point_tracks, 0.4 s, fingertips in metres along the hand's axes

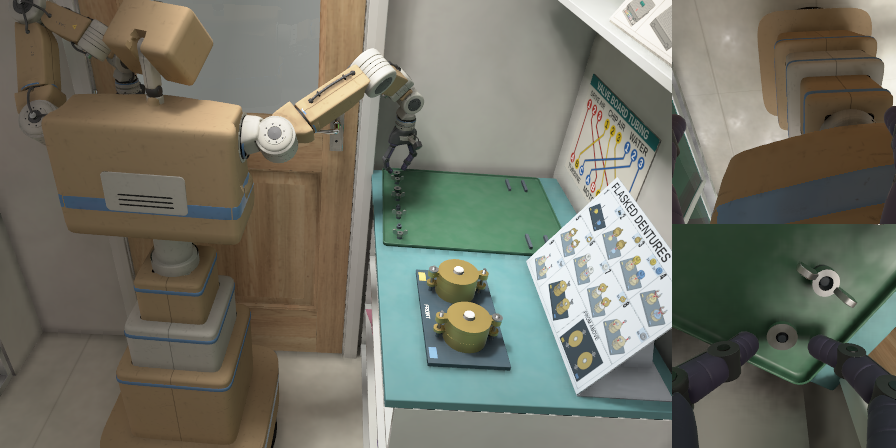R 192 -177 1775, -8 77 63, -90 22 -39, 32, tips 0 -25 146, 0 24 147. L -544 -224 1549, -4 82 57, 100 8 -3, 126, tips 0 75 146, 0 -74 147. Base. Camera 895, 4 -82 -57
0: (402.3, 133.4, 1.700)
1: (403.3, 165.3, 1.785)
2: (389.1, 168.2, 1.765)
3 thumb: (0.000, -0.025, 0.146)
4 index: (0.000, 0.024, 0.147)
10: (129.2, 99.7, 1.480)
11: (162.7, 143.0, 1.546)
12: (110.1, 139.2, 1.551)
13 thumb: (0.000, 0.075, 0.146)
14 index: (0.000, -0.074, 0.147)
base: (0.000, 0.000, 0.000)

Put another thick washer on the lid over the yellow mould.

0: (401.5, 136.8, 1.706)
1: (402.5, 168.4, 1.792)
2: (388.5, 171.4, 1.772)
10: (129.1, 99.7, 1.480)
11: (162.6, 143.0, 1.546)
12: (110.0, 139.2, 1.551)
